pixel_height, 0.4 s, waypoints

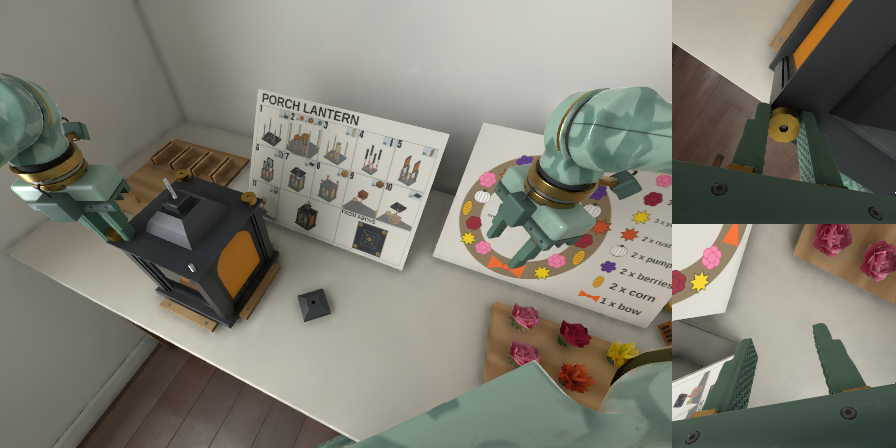R 268 379 262, 0 100 0, 23 0 -97, 48. L -356 375 288, 0 100 -1, 100 0 1, 23. Base. Head -20 51. Camera 580, 0 78 63, 100 0 0

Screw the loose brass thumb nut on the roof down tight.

R506245202501500499500 L116231204501600498494 B500500501 E501500
